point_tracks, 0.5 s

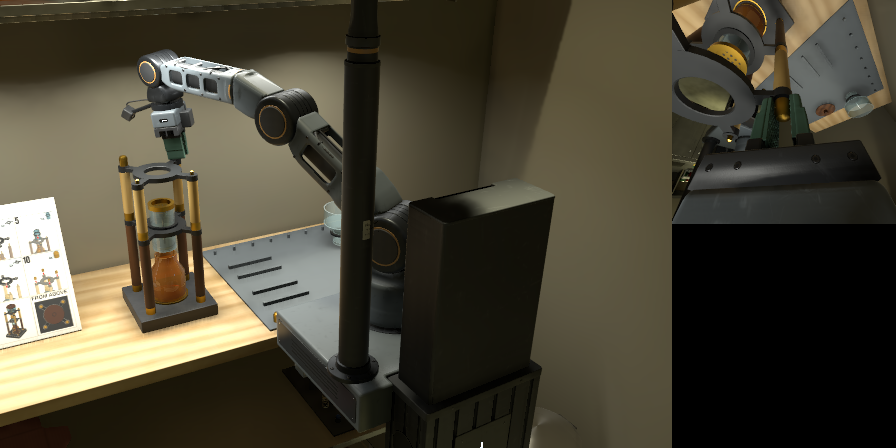R -355 -162 1617, 12 91 41, 6 -42 91, 17. Base. Camera 880, 2 -91 -41
0: (165.3, 98.5, 1.568)
1: (174.5, 153.4, 1.600)
2: (178.7, 148.0, 1.634)
base: (0.000, 0.000, 0.000)

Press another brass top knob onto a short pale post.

0: (165.5, 107.7, 1.578)
1: (176.0, 160.8, 1.617)
2: (178.3, 157.8, 1.636)
